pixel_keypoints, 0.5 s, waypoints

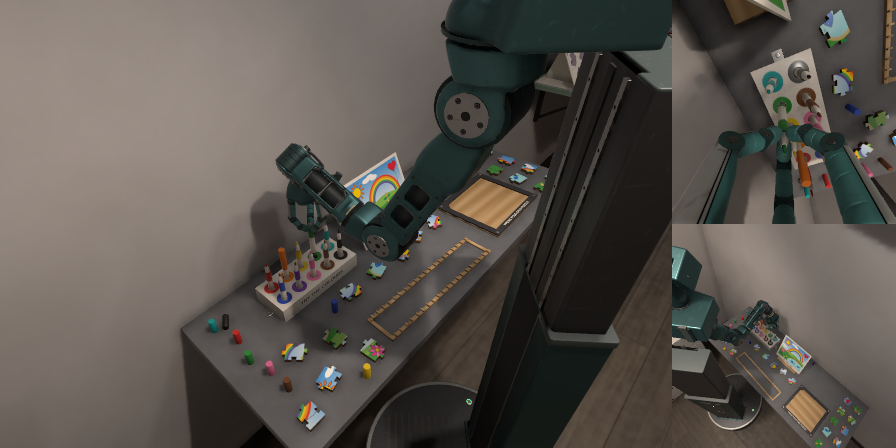R -69 3 1119, 7 79 61, -8 62 -78, 6, tips 0 -11 151, 10 5 152, -10 6 152. Base. Camera 873, -7 -77 -64

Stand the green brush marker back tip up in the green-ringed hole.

R469452509474504506473510512t500511494i488489492m512488491 B500500499
